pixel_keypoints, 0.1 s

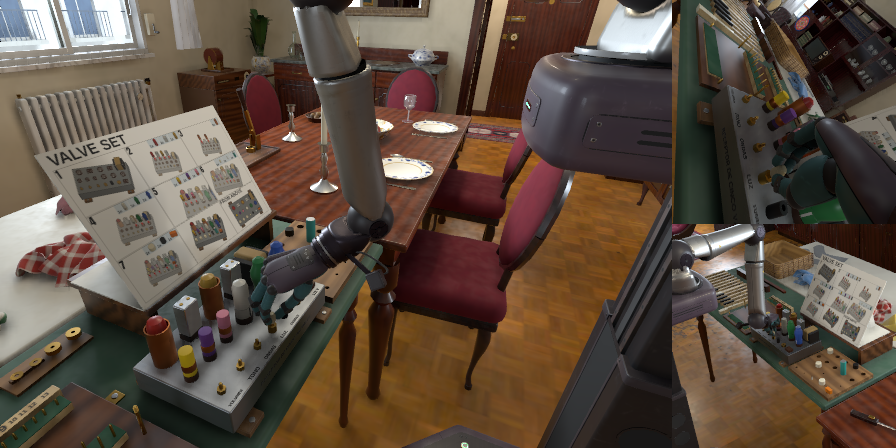R -108 157 654, -37 77 52, -83 -3 -55, 7, tips 14 36 123, 24 58 125, 6 58 124, -10 43 56, -22 42 51. Base. Camera 558, 2 -87 -49

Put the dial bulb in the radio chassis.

R449574464443638488432633509t501511496i499496499m500494498r500500500l501499500 B500500500
